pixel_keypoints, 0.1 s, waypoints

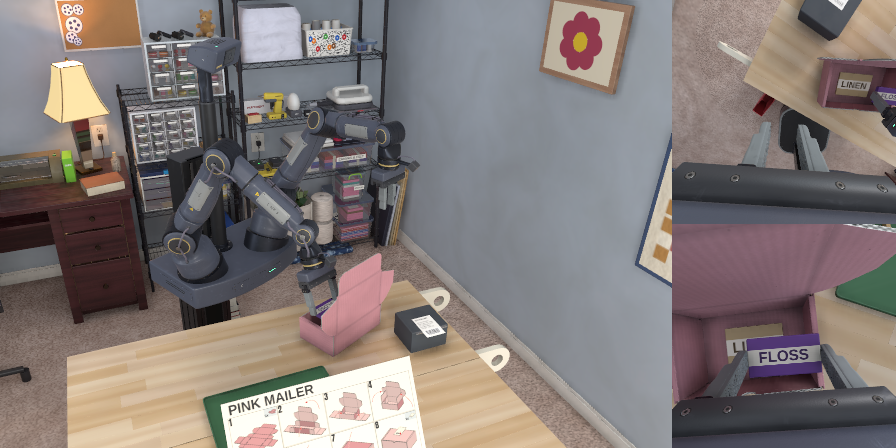R -33 237 1723, 24 95 22, -69 32 -64, 83. L 157 -65 1816, 0 89 46, -67 34 -66, 30. Base. Camera 1120, 1 -89 -46

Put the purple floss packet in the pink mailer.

R490550522510596521488616524 L551413500544471500554464500 B500500501
